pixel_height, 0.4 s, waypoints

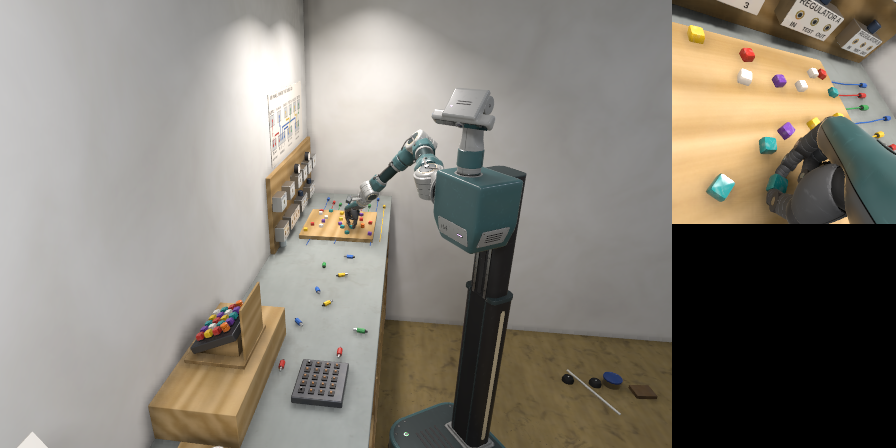R 71 826 1963, 0 100 0, -60 0 80, 4, tips 15 33 124, 16 60 125, 6 44 70, -10 40 62, -21 40 56. Base. Camera 866, 0 39 92, 100 0 0

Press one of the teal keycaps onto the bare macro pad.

R351220059500500500496t502517495i503485494m500500495r500501495l500501497 B500500500
